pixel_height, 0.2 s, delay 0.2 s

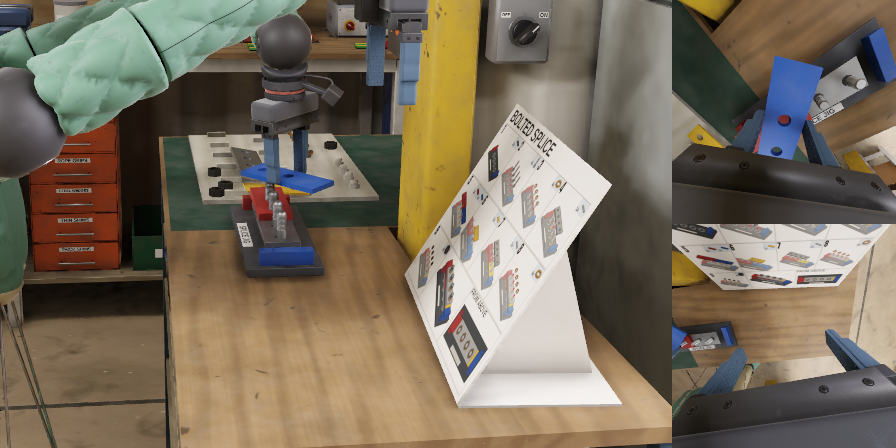R 73 249 1338, 0 100 0, 28 0 -96, 110. L -65 467 1736, 4 100 4, -63 6 -77, 54. Camera 581, 1 30 95, 100 -3 0

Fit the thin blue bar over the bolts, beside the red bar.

R389084332 L284175118498536502490
